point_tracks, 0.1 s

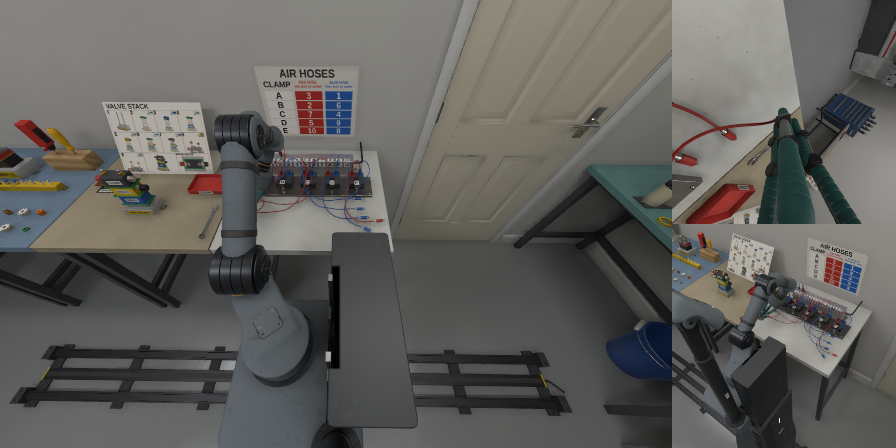R -347 -24 814, -45 82 34, 38 52 -76, 15. Base. Head -89 52. Camera 1548, 0 -62 -79
0: (250.4, 187.4, 0.774)
1: (239.3, 214.0, 0.828)
2: (239.9, 218.8, 0.801)
base: (0.000, 0.000, 0.000)
head: (-1.560, 0.908)

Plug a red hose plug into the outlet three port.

0: (248.0, 171.6, 0.749)
1: (242.5, 200.0, 0.817)
2: (243.5, 203.0, 0.804)
head: (-1.559, 0.908)
